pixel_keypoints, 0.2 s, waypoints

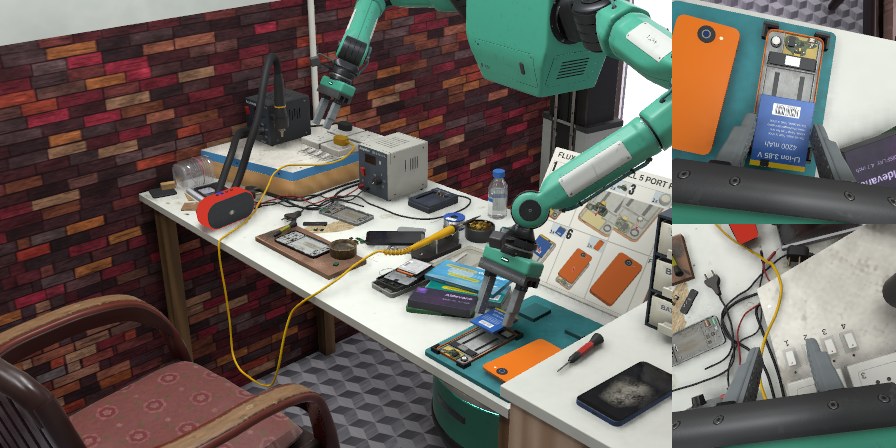R -38 -280 2336, -39 91 12, -51 -32 79, 45. L 300 170 1606, -30 95 13, -62 -29 72, 57. Base. Camera 872, -4 -91 -40

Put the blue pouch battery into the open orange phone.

R502287500491351500480343500 L668554494633633493662655495 B500500500
